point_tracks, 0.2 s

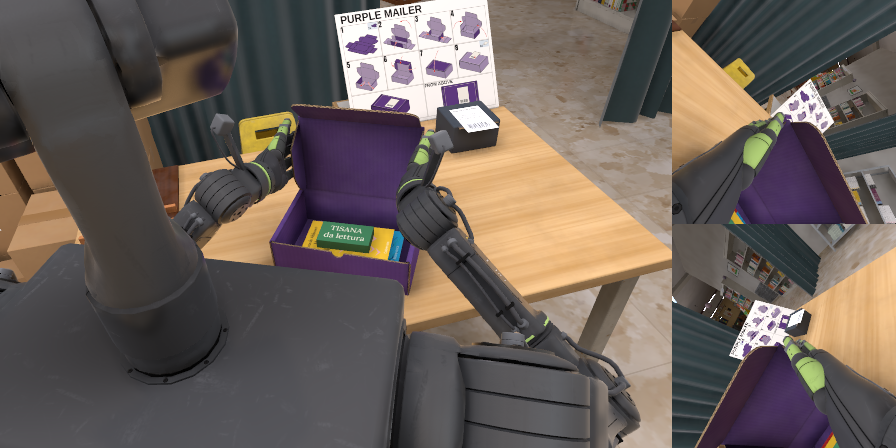R 83 -125 840, -63 -45 63, 76 -18 62, 29, tips 56 104 74, 27 143 97, 4 152 104, -18 144 97, -38 126 82. L -22 -140 861, 93 -27 24, 32 32 -89, 28, tips 55 -104 74, 26 -141 101, 4 -153 102, -18 -144 98, -38 -126 82. Base. Camera 1461, -6 -76 -64
0: (436.0, 177.7, 0.764)
1: (372.9, 151.5, 0.824)
2: (392.9, 148.9, 0.855)
3: (0.056, 0.104, 0.074)
4: (0.027, 0.143, 0.097)
5: (0.004, 0.152, 0.104)
6: (-0.018, 0.144, 0.097)
7: (-0.038, 0.126, 0.082)
10: (256.4, 159.9, 0.833)
11: (326.7, 146.0, 0.840)
12: (318.6, 141.3, 0.883)
13: (0.055, -0.104, 0.074)
14: (0.026, -0.141, 0.101)
15: (0.004, -0.153, 0.102)
16: (-0.018, -0.144, 0.098)
17: (-0.038, -0.126, 0.082)
base: (0.000, 0.000, 0.000)

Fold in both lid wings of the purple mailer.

0: (432.1, 178.4, 0.767)
1: (369.4, 151.5, 0.827)
2: (388.8, 149.2, 0.857)
4: (0.027, 0.143, 0.098)
5: (0.005, 0.153, 0.104)
6: (-0.018, 0.145, 0.097)
7: (-0.042, 0.119, 0.089)
10: (258.4, 159.6, 0.835)
11: (328.7, 146.1, 0.840)
12: (320.9, 141.8, 0.884)
13: (0.056, -0.104, 0.074)
14: (0.027, -0.143, 0.097)
15: (0.005, -0.153, 0.102)
16: (-0.018, -0.145, 0.097)
17: (-0.042, -0.120, 0.088)
